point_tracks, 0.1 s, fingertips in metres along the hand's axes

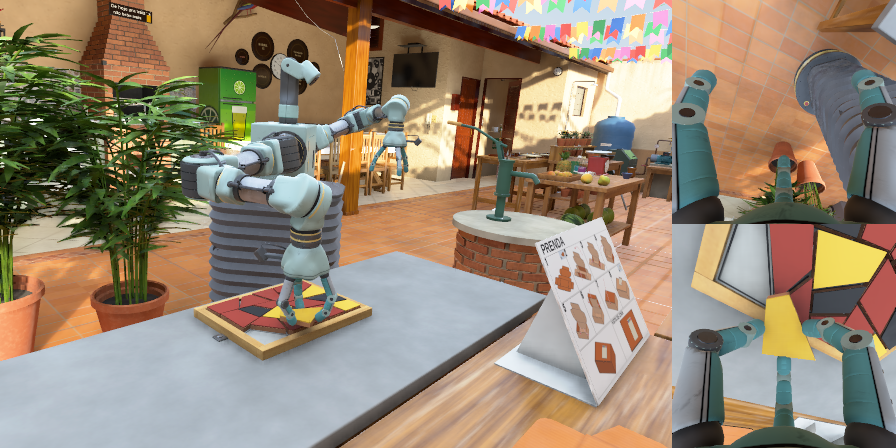R -64 177 935, -5 94 33, 66 -22 72, 45, tips 0 -31 146, 26 15 146, -26 15 146. L 219 -210 1817, -6 97 23, 19 23 -95, 142, tips 0 82 147, 71 -41 147, -71 -41 147. Base. Camera 454, 6 -97 -23
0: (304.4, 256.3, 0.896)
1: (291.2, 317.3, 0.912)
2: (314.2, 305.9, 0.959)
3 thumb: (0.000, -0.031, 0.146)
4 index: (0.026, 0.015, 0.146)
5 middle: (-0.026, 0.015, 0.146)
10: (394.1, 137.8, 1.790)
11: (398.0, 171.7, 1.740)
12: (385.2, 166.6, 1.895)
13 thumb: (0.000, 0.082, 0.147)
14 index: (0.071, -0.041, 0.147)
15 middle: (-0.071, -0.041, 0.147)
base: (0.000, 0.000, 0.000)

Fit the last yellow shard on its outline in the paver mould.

0: (271.8, 260.1, 0.874)
1: (259.4, 318.7, 0.903)
2: (283.5, 313.0, 0.927)
3 thumb: (0.000, -0.026, 0.145)
4 index: (0.018, 0.011, 0.144)
5 middle: (-0.020, 0.011, 0.144)
10: (394.0, 137.8, 1.791)
11: (398.0, 171.7, 1.740)
12: (385.2, 166.6, 1.895)
